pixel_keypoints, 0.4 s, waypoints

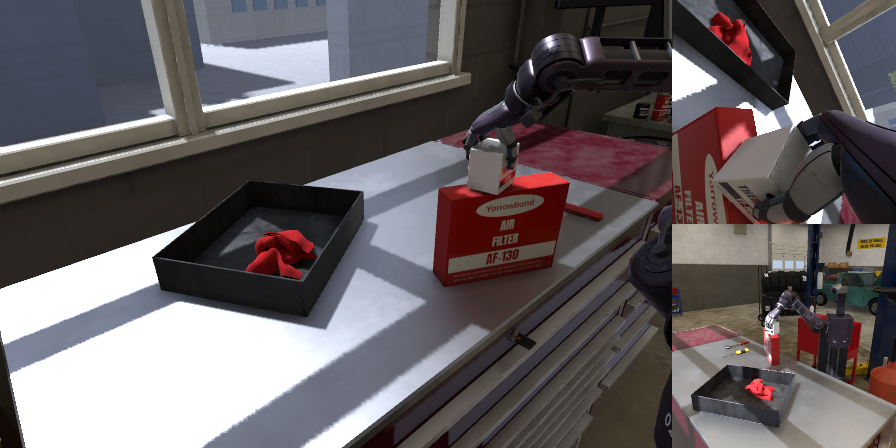R 278 -114 804, 24 75 61, -76 -24 60, 54, tips 13 6 105, 18 72 105, 4 73 105, -11 72 102, -24 71 92. Camera 534, -4 -88 -47

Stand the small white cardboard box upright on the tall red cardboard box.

R651317503670412508637404497t499524497i500486499m500494499r500496500l500498500
